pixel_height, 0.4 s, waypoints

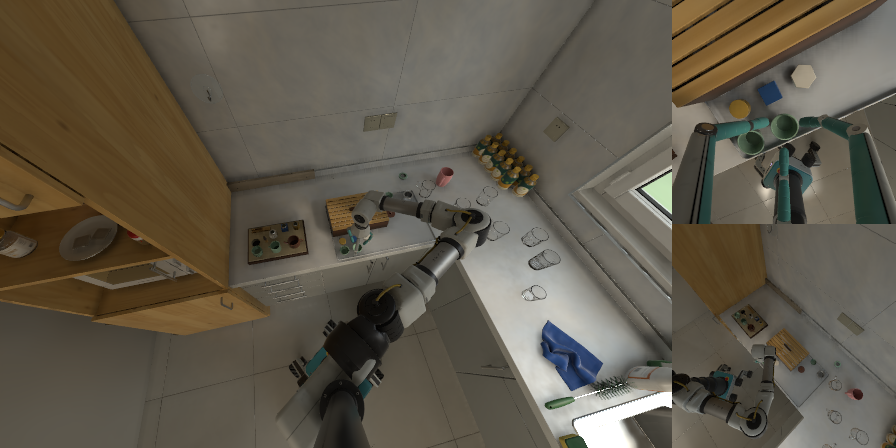R 105 1012 483, 0 100 0, 72 0 -70, 53, tips 0 -33 199, 28 17 198, -28 16 198. Base. Head -46 59. Camera 1075, 0 86 51, 100 0 0

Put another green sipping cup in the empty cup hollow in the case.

R356246037500500500505t500498501i502501501m498502501 B500500500
